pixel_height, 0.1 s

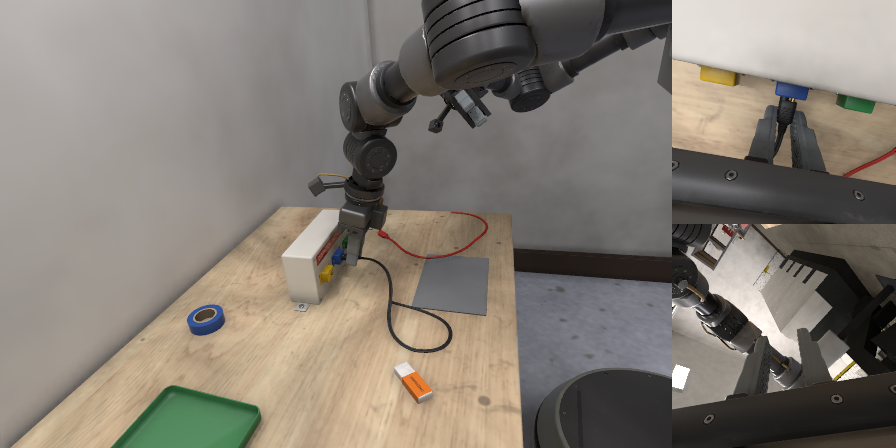R 241 164 779, -8 11 -99, 61 79 3, 28. L -11 385 678, -22 97 8, 36 0 93, 16. Camera 435, -5 42 91, 99 12 0

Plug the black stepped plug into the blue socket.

R472112270500500500500 L347254049501500502485
